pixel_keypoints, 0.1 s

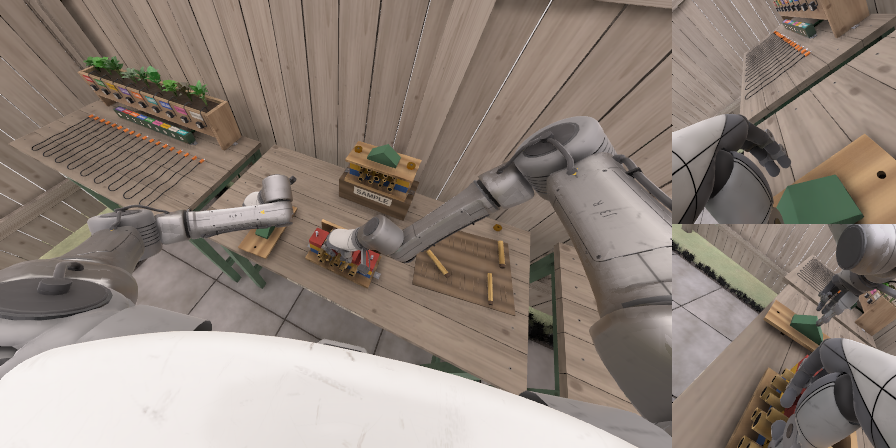R 7 107 732, 0 55 83, -88 -39 26, 6, tips 17 35 122, 19 68 124, 7 47 80, -11 44 71. L -269 -35 835, -4 54 84, 93 34 -17, 63, tips 12 -11 134, 25 -91 135, 7 -90 136, -11 -43 71. Base. Camera 770, 0 -55 -83

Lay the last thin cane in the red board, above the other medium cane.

R504513449509547453499539459t501501500i500500500m500500500r500500500 L419453500438491499417478501t500500500m500499500r500500500 B500500500
